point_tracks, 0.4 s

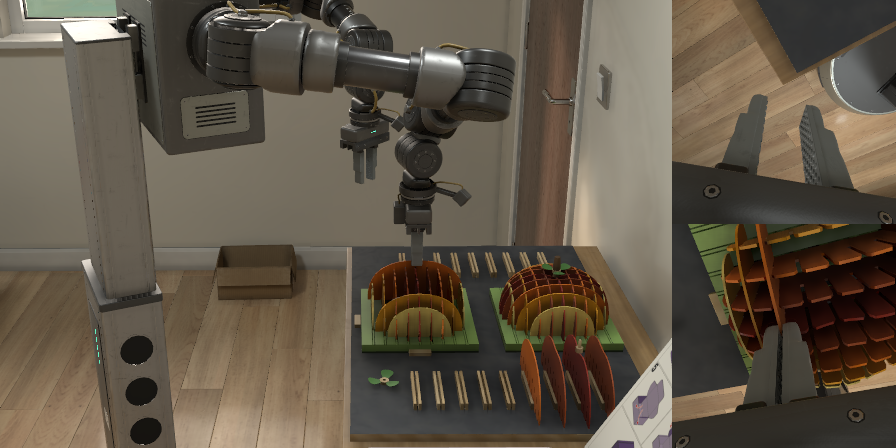R 154 66 1790, 2 92 39, -2 39 -92, 1. L 65 -107 2071, 2 92 39, -69 29 -66, 26. Base. Camera 888, -2 -92 -39
0: (416.6, 198.9, 1.744)
1: (415.3, 255.0, 1.800)
2: (416.0, 259.7, 1.780)
10: (364.0, 122.6, 2.025)
11: (357.2, 177.5, 2.056)
12: (371.1, 172.2, 2.086)
base: (0.000, 0.000, 0.000)

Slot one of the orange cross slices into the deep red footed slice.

0: (416.7, 199.0, 1.744)
1: (415.3, 253.7, 1.806)
2: (416.3, 261.1, 1.775)
10: (364.1, 122.6, 2.025)
11: (357.2, 177.5, 2.056)
12: (371.2, 172.2, 2.086)
